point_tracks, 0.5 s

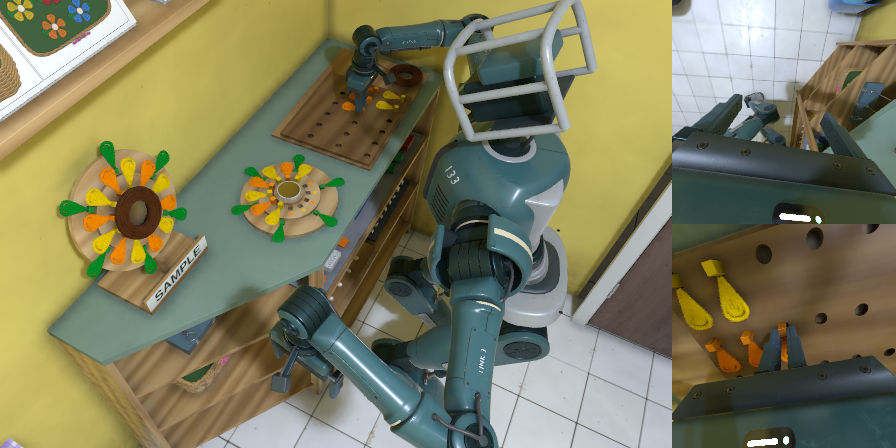R 70 -336 1557, -4 63 78, -44 69 -57, 10. L -50 255 954, -2 62 79, -80 -48 36, 110. Base. Camera 1840, 3 -63 -78
0: (362.8, 69.1, 1.464)
1: (361.6, 101.8, 1.566)
2: (357.3, 107.7, 1.549)
10: (304.6, 338.2, 0.860)
11: (277.7, 348.4, 0.978)
12: (335.9, 391.6, 0.931)
base: (0.000, 0.000, 0.000)

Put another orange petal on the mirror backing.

0: (357.6, 65.0, 1.414)
1: (356.9, 100.3, 1.513)
2: (352.7, 103.9, 1.503)
